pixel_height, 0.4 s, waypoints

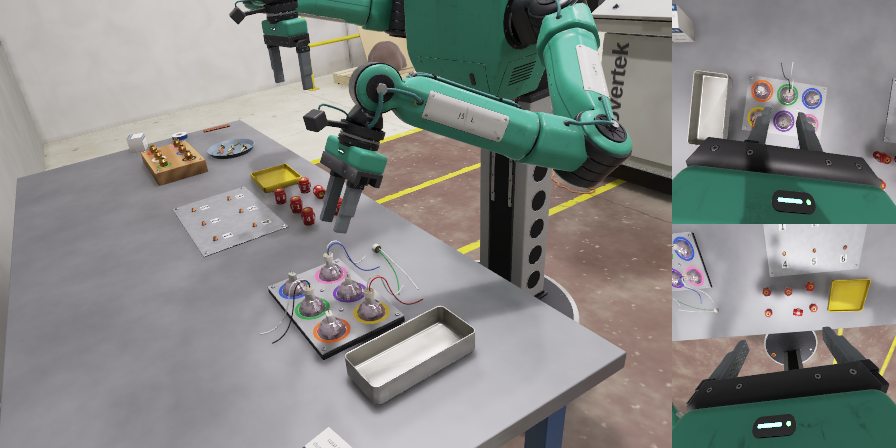R -121 229 1102, 0 100 0, -56 0 83, 110. L -49 368 712, -40 89 -20, -46 -1 89, 38. Camera 537, -6 47 88, 99 13 0

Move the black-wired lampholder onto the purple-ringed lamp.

R292079309 L305252117501498497500
